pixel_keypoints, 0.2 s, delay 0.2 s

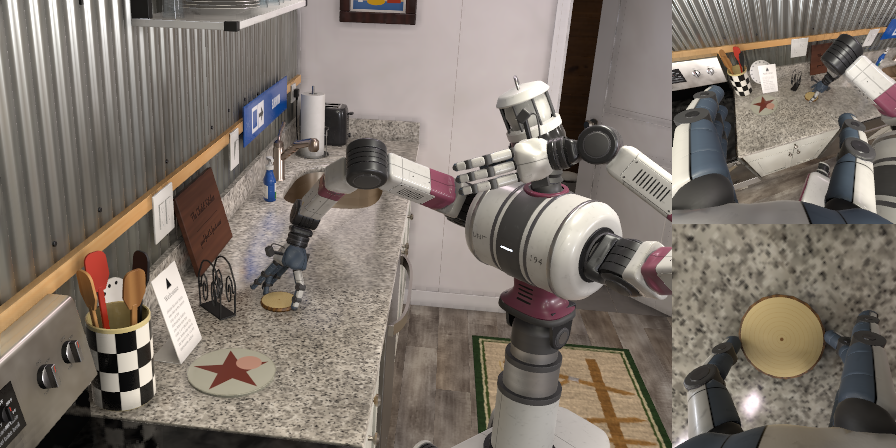R -152 197 2007, -30 95 5, -71 -26 65, 98, tips 0 -61 146, 23 86 142, 0 55 147, -23 87 141. L 270 -101 1429, -85 17 50, 45 -23 86, 126, tips 0 76 145, 23 -74 147, 0 -74 147, -23 -74 147. Camera 1819, 3 -94 -35

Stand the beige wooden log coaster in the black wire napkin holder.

R458545498457617500431599495t500510501i500503498m500487500r500502499 L699401500648411500626430500
